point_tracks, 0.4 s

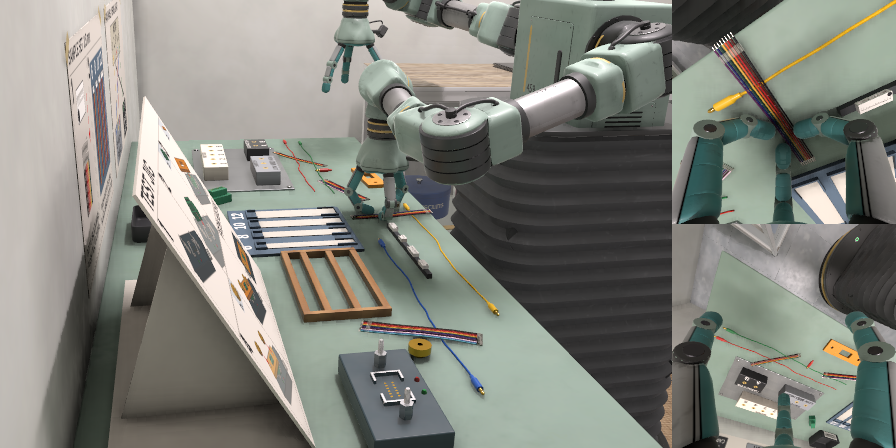R 39 -326 1690, -3 94 35, 21 34 -92, 142, tips 0 -82 147, 71 41 147, -71 41 147. L 80 -14 1339, -3 95 32, 24 32 -92, 22, tips 0 20 132, 16 -10 131, -15 -10 131. Base. Camera 446, 3 -94 -35
0: (353.6, 29.4, 1.649)
1: (344.0, 77.0, 1.765)
2: (360.0, 88.7, 1.616)
3: (0.000, -0.082, 0.147)
4: (0.071, 0.041, 0.147)
5: (-0.071, 0.041, 0.147)
10: (381.7, 151.8, 1.301)
11: (382.2, 219.2, 1.320)
12: (375.3, 212.1, 1.359)
13: (0.000, 0.020, 0.132)
14: (0.016, -0.010, 0.131)
15: (-0.015, -0.010, 0.131)
base: (0.000, 0.000, 0.000)

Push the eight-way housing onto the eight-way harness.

0: (353.7, 29.4, 1.649)
1: (344.0, 77.0, 1.765)
2: (360.0, 88.7, 1.616)
10: (382.0, 149.6, 1.300)
11: (381.1, 215.7, 1.326)
12: (376.9, 211.3, 1.350)
13: (0.000, 0.018, 0.131)
14: (0.013, -0.007, 0.130)
15: (-0.013, -0.007, 0.130)
